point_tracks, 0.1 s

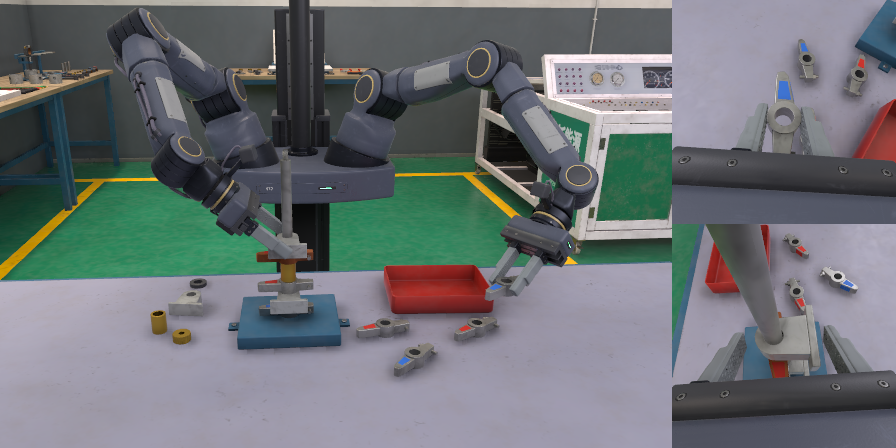R -91 29 1042, 76 59 27, 8 33 -94, 82. L 290 101 1014, -62 76 -22, -60 -27 76, 33. Base. Camera 548, 0 -94 -33
0: (227.5, 198.3, 1.009)
1: (282.9, 229.8, 1.090)
2: (282.8, 250.7, 0.994)
10: (543.5, 228.7, 1.040)
11: (492.8, 276.8, 1.034)
12: (518.4, 287.6, 0.994)
base: (0.000, 0.000, 0.000)

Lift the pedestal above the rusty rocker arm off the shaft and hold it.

0: (230.3, 200.3, 1.009)
1: (285.5, 235.0, 1.072)
2: (285.9, 247.8, 1.014)
10: (560.5, 250.7, 1.051)
11: (521.1, 303.4, 1.027)
12: (531.4, 307.5, 1.013)
